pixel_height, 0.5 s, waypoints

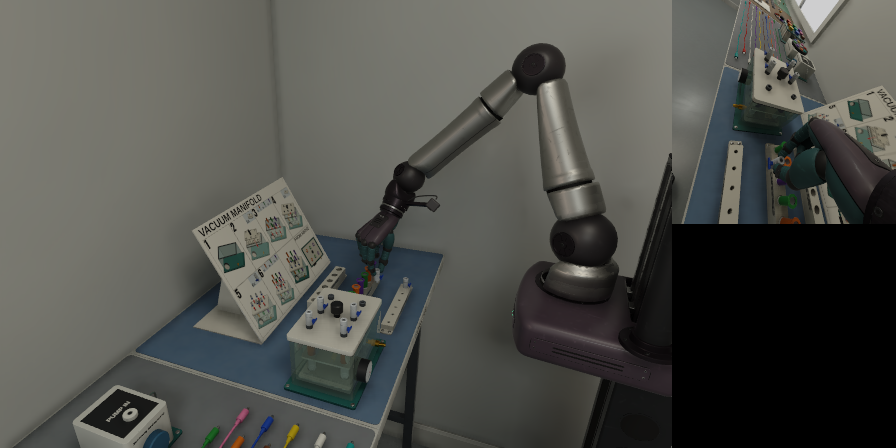R 93 515 933, 0 100 -1, -78 -1 -63, 1, tips 15 36 124, 16 59 126, 7 44 66, -10 41 58, -22 41 53. Base. Camera 643, 0 39 92, 100 1 0

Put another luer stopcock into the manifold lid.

R342269176498497502499t501509497i501491498m500501497r500501498l500501498 B500500500
